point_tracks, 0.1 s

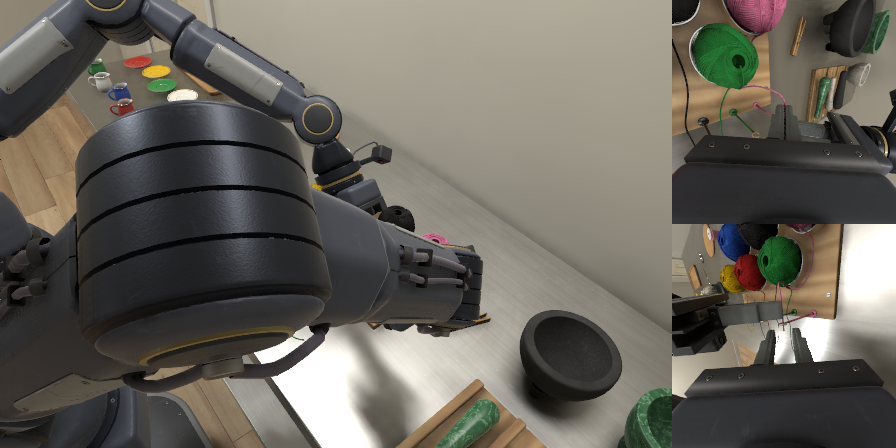R 35 82 663, -33 9 94, 42 90 6, 24. L 58 58 686, 38 92 12, 42 -5 -91, 1. Camera 609, 3 -73 -68
0: (396.9, 282.1, 0.550)
1: (352.7, 266.0, 0.662)
2: (365.2, 293.0, 0.664)
10: (343.5, 187.5, 0.671)
11: (377.5, 261.7, 0.676)
12: (370.6, 261.4, 0.695)

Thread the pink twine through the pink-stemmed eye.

0: (395.2, 282.2, 0.555)
1: (351.7, 266.2, 0.667)
2: (364.2, 293.0, 0.669)
10: (339.8, 189.0, 0.669)
11: (374.2, 263.5, 0.674)
12: (366.7, 263.0, 0.695)
